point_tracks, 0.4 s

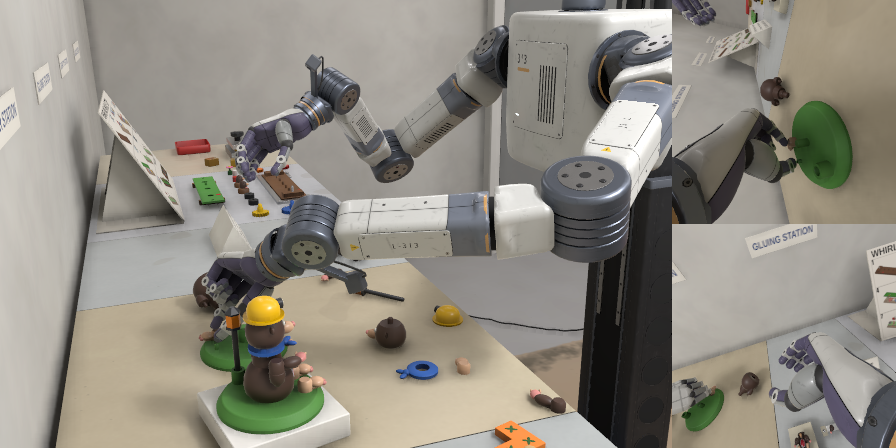R -134 -99 1226, -15 85 -51, -97 -4 23, 40, tips 15 19 124, 21 74 125, 4 75 125, -12 75 122, -27 77 109. L -163 144 973, -59 81 7, 31 30 -90, 11, tips 15 -28 125, 15 -65 125, 7 -44 74, -10 -40 66, -21 -39 60. Base. Camera 470, -4 -95 -31
0: (272.7, 115.1, 1.288)
1: (275.5, 167.5, 1.220)
2: (243.3, 166.9, 1.233)
3: (0.015, 0.019, 0.124)
4: (0.021, 0.074, 0.125)
5: (0.004, 0.075, 0.125)
6: (-0.012, 0.075, 0.122)
7: (-0.027, 0.077, 0.109)
10: (268.7, 256.7, 0.965)
11: (220.9, 330.3, 0.959)
12: (217.5, 320.7, 0.987)
13: (0.015, -0.028, 0.125)
14: (0.015, -0.065, 0.125)
15: (0.007, -0.044, 0.074)
16: (-0.010, -0.040, 0.066)
17: (-0.021, -0.039, 0.060)
base: (0.000, 0.000, 0.000)

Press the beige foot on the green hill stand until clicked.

0: (271.9, 115.5, 1.287)
1: (274.7, 168.0, 1.219)
2: (242.5, 167.4, 1.233)
3: (0.015, 0.020, 0.124)
4: (0.021, 0.074, 0.126)
10: (264.7, 263.9, 0.966)
11: (218.2, 338.3, 0.960)
12: (214.9, 328.6, 0.989)
14: (0.015, -0.066, 0.125)
16: (-0.010, -0.040, 0.065)
